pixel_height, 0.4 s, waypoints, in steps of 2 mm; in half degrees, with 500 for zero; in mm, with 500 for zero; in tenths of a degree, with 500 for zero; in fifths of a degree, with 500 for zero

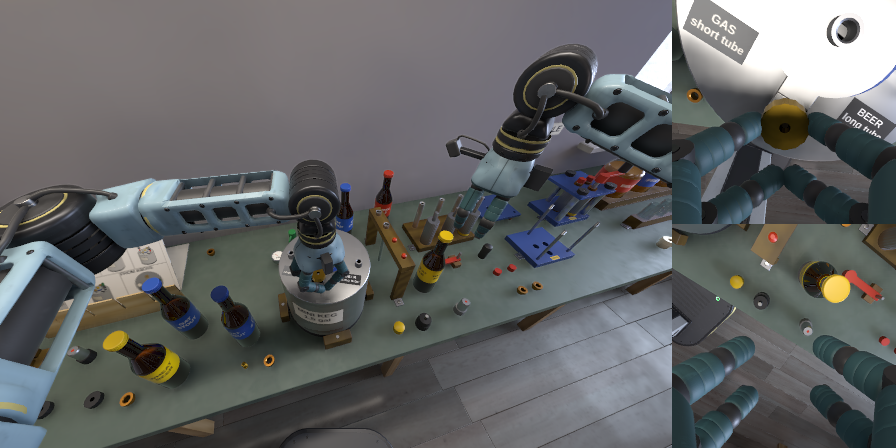R 253 301 312, 0 100 0, 65 0 76, 35, tips 18 -26 131, 19 26 131, -19 26 131, -19 -26 131. L -30 418 257, 0 100 0, 92 0 40, 22, tips 19 20 131, 19 -19 131, -19 -7 126, -19 7 127. Base. Head 0 45. Camera 1371, 0 71 70, 100 0 0

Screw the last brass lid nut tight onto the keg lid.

R474218535500500500499i500499499m500500500r500500500 L312278477500617500485t500490497i500517494m500503499r500497499
